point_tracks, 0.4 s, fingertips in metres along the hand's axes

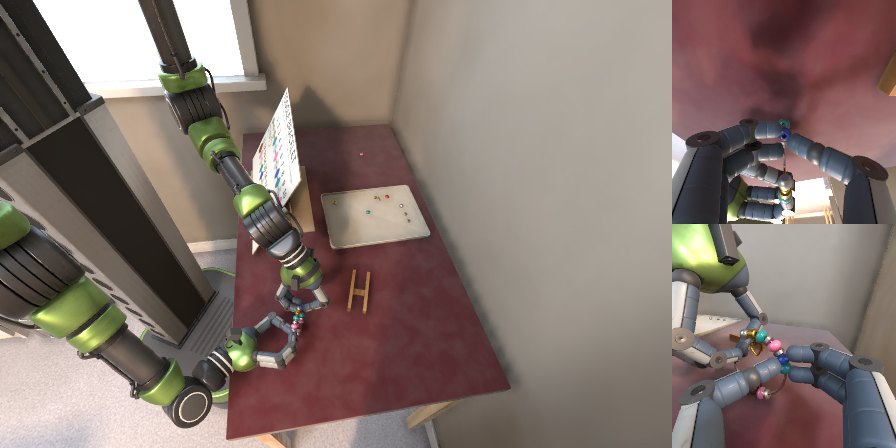R -87 238 676, 96 -23 17, 28 61 -74, 5, tips 0 -11 128, 12 11 130, -12 11 130. L -81 201 730, -6 84 54, 96 19 -19, 3, tips 0 11 129, 12 -10 131, -12 -6 129. Base. Camera 732, 2 -64 -77
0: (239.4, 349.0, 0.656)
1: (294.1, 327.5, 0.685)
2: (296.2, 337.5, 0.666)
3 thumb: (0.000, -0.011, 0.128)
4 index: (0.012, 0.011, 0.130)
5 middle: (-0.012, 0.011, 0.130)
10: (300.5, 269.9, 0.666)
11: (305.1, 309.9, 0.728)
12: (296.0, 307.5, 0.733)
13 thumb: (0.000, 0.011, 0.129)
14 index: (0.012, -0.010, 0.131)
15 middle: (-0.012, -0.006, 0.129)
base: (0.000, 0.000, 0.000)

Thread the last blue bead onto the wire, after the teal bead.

0: (239.4, 349.1, 0.656)
1: (294.3, 328.5, 0.683)
2: (295.9, 336.5, 0.668)
3 thumb: (0.000, -0.008, 0.127)
4 index: (0.012, 0.006, 0.127)
5 middle: (-0.012, 0.008, 0.129)
10: (300.5, 271.1, 0.668)
11: (304.6, 310.7, 0.731)
12: (296.6, 308.6, 0.734)
13 thumb: (0.000, 0.010, 0.128)
14 index: (0.012, -0.005, 0.128)
15 middle: (-0.012, -0.006, 0.130)
